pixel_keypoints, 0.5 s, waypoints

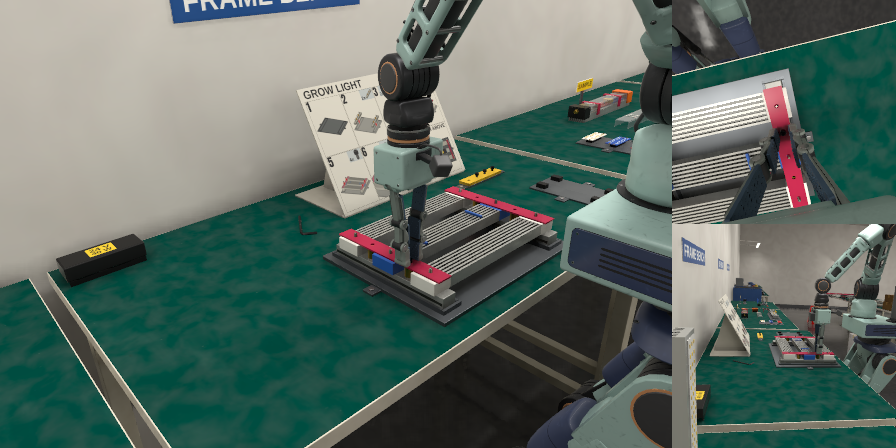R 119 43 879, 6 91 41, -74 31 -59, 18. Base. Camera 1302, -5 -90 -43

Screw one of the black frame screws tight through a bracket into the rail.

R571434499567529505577544493 B500500500
